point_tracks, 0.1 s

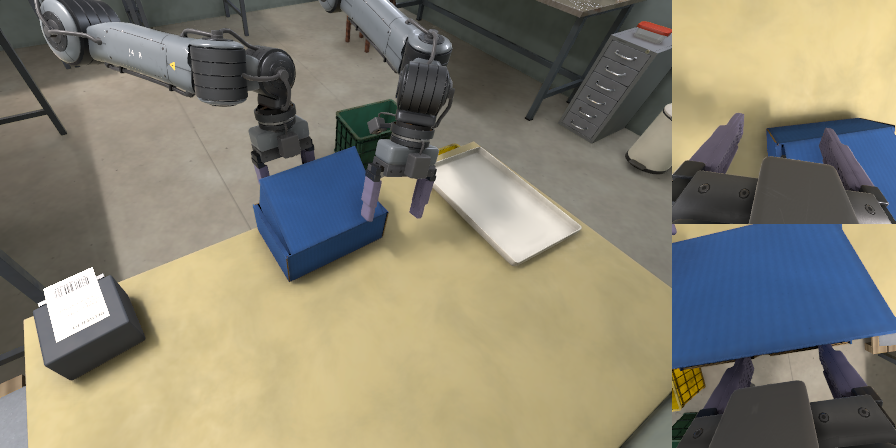R -90 -75 673, 9 79 61, -85 38 -37, 80. L 103 -24 627, -14 89 44, -91 6 -41, 94. Base. Camera 555, 4 -65 -76
0: (277.0, 124.6, 0.600)
1: (311.4, 175.7, 0.692)
2: (264.8, 193.1, 0.655)
10: (407.8, 144.1, 0.574)
11: (364.5, 211.2, 0.603)
12: (417.7, 208.6, 0.650)
base: (0.000, 0.000, 0.000)

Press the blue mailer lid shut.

0: (276.6, 126.2, 0.604)
1: (310.8, 176.8, 0.695)
2: (264.5, 194.3, 0.658)
10: (395.0, 118.9, 0.567)
11: (357.7, 190.6, 0.605)
12: (411.1, 182.5, 0.650)
